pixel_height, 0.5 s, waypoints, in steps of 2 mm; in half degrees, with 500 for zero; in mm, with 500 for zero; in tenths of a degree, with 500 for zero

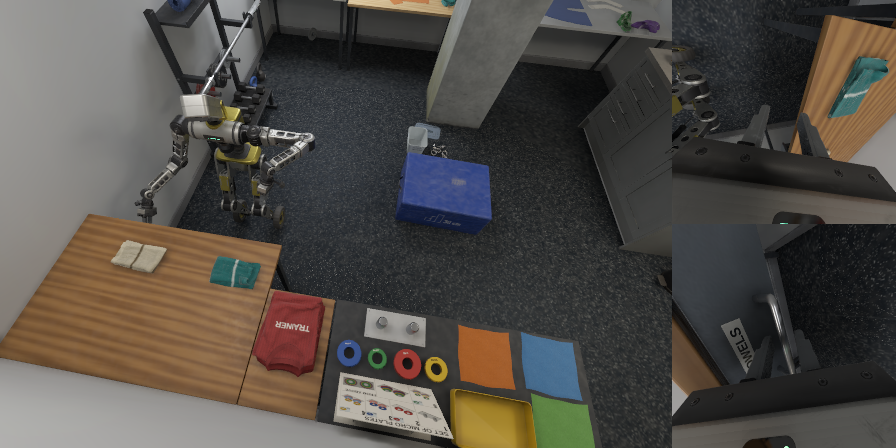R -1161 1648 881, -13 67 -74, 12 75 66, 30. L -373 1360 898, -25 91 -34, -24 -40 -89, 40. Base. Camera 2361, 2 87 49, 100 -2 0

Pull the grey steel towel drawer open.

R146227353501499500500 B500500500
